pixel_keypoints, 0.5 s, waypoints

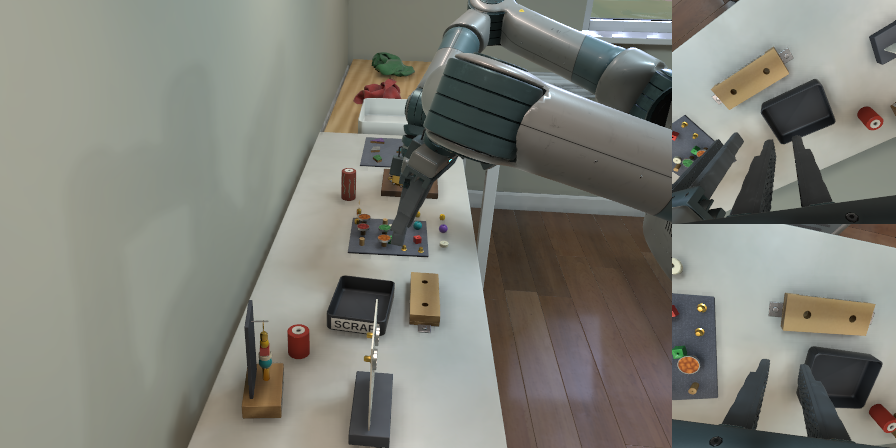R 126 25 1299, -19 94 28, -13 25 -96, 36. L 120 -3 1148, -31 75 58, -50 39 -78, 22. Base. Camera 722, 1 -89 -46

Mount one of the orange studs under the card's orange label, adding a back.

R531421582552485582551500587 L628478665579512668588500662 B500500500
